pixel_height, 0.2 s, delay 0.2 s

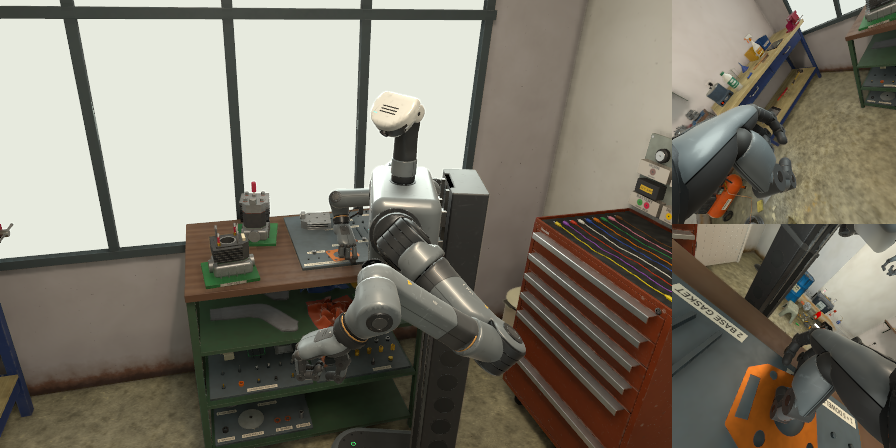R 61 946 1684, -4 100 -1, 24 0 -97, 19, tips 17 22 107, 26 70 108, 6 44 75, -13 40 67. L -19 672 739, 0 100 0, 97 0 -25, 10, tips 18 -28 107, 26 -65 109, 6 -44 75, -13 -40 67. Camera 957, 1 43 90, 100 -2 0

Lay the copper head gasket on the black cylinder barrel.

R346259008500500500493t500505500i499496501m500500500r500500500 L318377284500500500501t500500500i500500500m500500500r500500500
